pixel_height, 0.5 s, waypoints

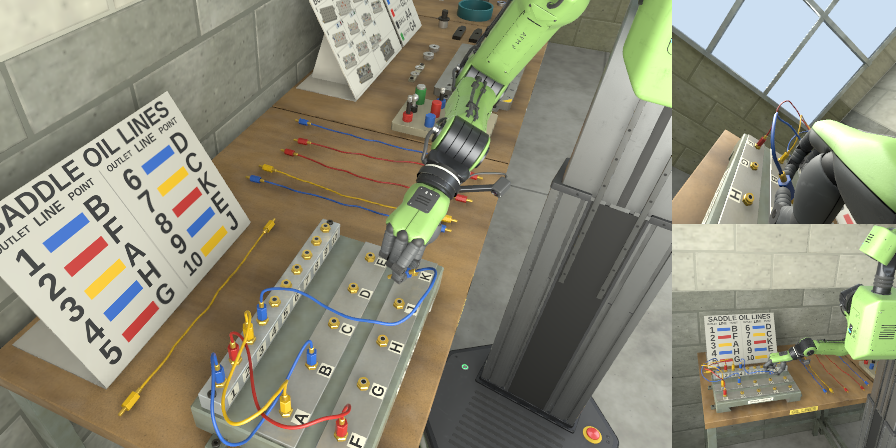R 109 555 520, -25 92 -29, -50 -38 -78, 3, tips 18 33 107, 18 58 109, 6 45 63, -10 43 56. Base. Camera 706, 2 65 76, 100 -3 0

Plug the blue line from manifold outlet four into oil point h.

R397282177470541457497t502520488i505480486m500500501r500500501 B500500500
